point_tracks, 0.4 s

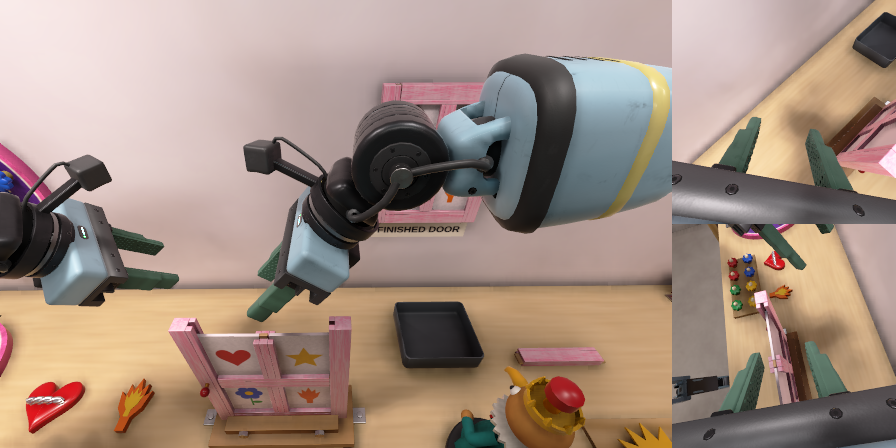R -80 74 336, -61 62 48, 0 -62 79, 46. L -240 53 400, 34 27 90, 59 69 -43, 50. Base. Camera 1354, 0 -79 -61
0: (328.2, 222.2, 0.278)
1: (258.7, 313.3, 0.310)
2: (269.5, 267.0, 0.362)
10: (50.4, 244.6, 0.292)
11: (166.5, 282.7, 0.385)
12: (149.4, 244.0, 0.415)
base: (0.000, 0.000, 0.000)

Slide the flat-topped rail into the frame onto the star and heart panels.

0: (430.6, 191.3, 0.298)
1: (356.4, 281.4, 0.329)
2: (353.1, 239.5, 0.384)
10: (50.7, 244.5, 0.292)
11: (166.7, 282.7, 0.385)
12: (149.5, 243.9, 0.415)
